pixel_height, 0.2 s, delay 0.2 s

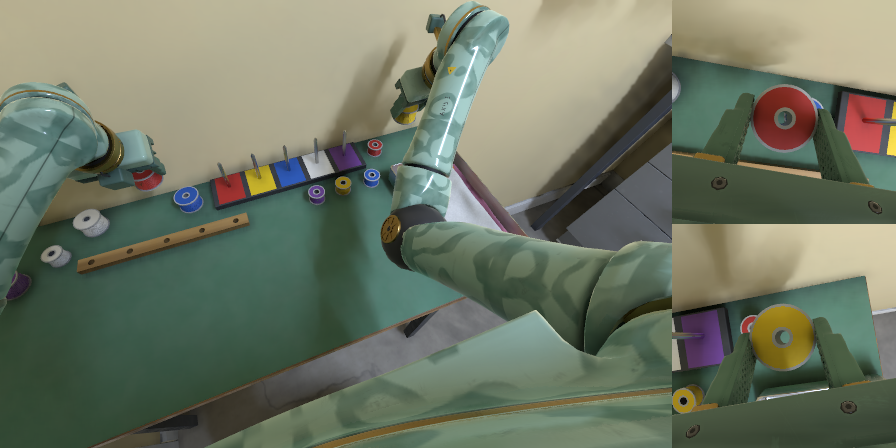R 150 394 541, -20 86 46, 92 0 39, 48. L -348 401 367, -15 86 48, 95 0 31, 49. Base. Head -20 57. Camera 524, 0 84 54, 100 0 0

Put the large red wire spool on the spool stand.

R394106147500492500490 L160156145500506499490 B500500500 E500500
